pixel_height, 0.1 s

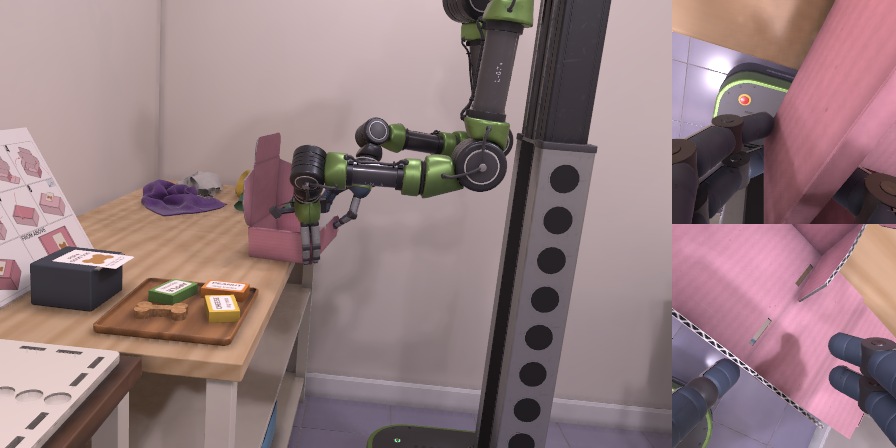R 15 342 1599, -55 83 11, -47 -42 78, 56, tips 0 -37 145, 12 36 146, -12 36 147. L -29 393 1376, 11 99 12, -17 -11 98, 2, tips 0 7 143, 12 -15 146, -12 -10 147. Base. Camera 414, 2 22 97, 100 -8 0

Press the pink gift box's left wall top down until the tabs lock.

R321213072500489500501t500500500i500500500m500500500 L309254021500500500498t500498499i500502499m500503499 B500500500
